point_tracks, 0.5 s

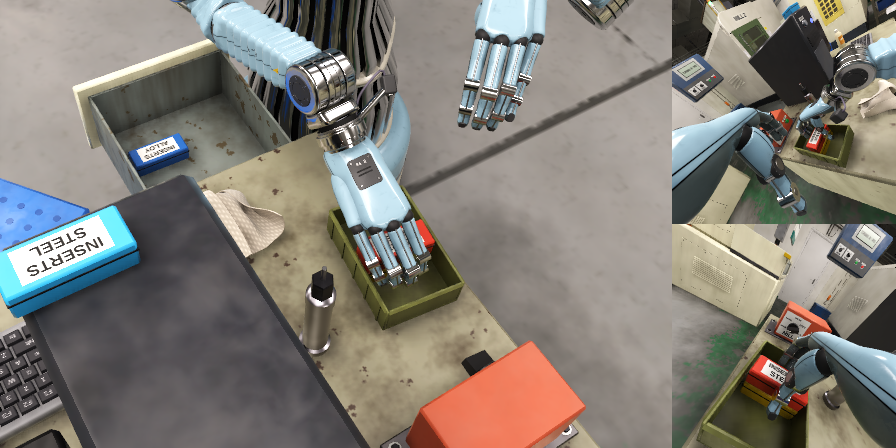R 79 26 1029, 7 49 87, 44 77 -47, 75, tips 17 43 128, 25 135 127, 7 135 127, -11 135 123, -27 139 106. L 184 -186 979, -8 56 82, 21 -80 56, 108, tips 16 -23 126, 25 -155 127, 6 -155 127, -11 -156 122, -28 -156 103. Camera 1614, 8 -56 -82
0: (391.9, 196.8, 0.925)
1: (375.8, 215.7, 1.052)
2: (409.0, 269.6, 1.007)
3: (0.017, 0.043, 0.128)
4: (0.025, 0.135, 0.127)
5: (0.007, 0.135, 0.127)
6: (-0.011, 0.135, 0.123)
7: (-0.027, 0.139, 0.106)
10: (500.0, 7.7, 0.880)
11: (480.8, 48.3, 1.015)
12: (470.4, 115.9, 0.943)
13: (0.016, -0.023, 0.126)
14: (0.025, -0.155, 0.127)
15: (0.006, -0.155, 0.127)
16: (-0.011, -0.156, 0.122)
17: (-0.028, -0.156, 0.103)

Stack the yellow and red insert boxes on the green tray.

0: (382.8, 142.4, 0.899)
1: (367.6, 168.7, 1.026)
2: (401.1, 221.6, 0.981)
3: (0.016, 0.043, 0.127)
4: (0.026, 0.135, 0.127)
6: (-0.012, 0.136, 0.122)
10: (499.8, 7.6, 0.880)
11: (480.7, 48.3, 1.015)
12: (470.3, 115.8, 0.943)
